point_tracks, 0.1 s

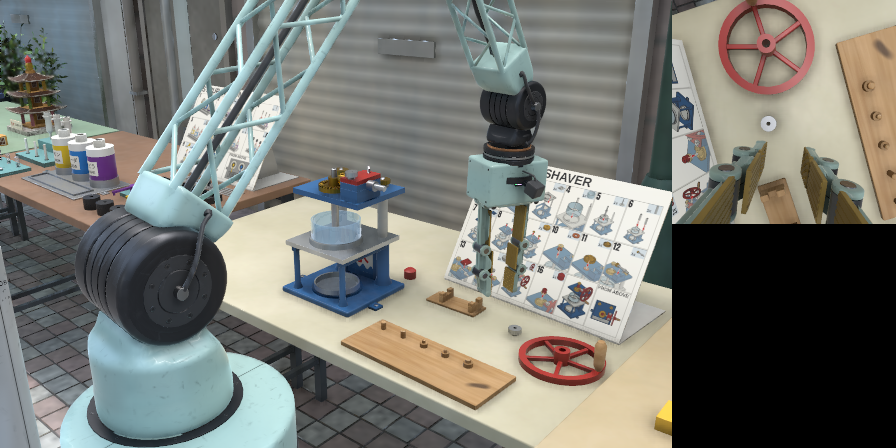R 309 106 1359, 0 94 35, -94 12 -32, 44. Base. Camera 686, -3 -94 -35
0: (501.9, 219.4, 1.317)
1: (511.4, 276.2, 1.369)
2: (482.3, 281.1, 1.349)
base: (0.000, 0.000, 0.000)

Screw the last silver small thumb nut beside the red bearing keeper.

0: (514.3, 237.0, 1.317)
1: (524.0, 292.0, 1.372)
2: (497.1, 299.3, 1.346)
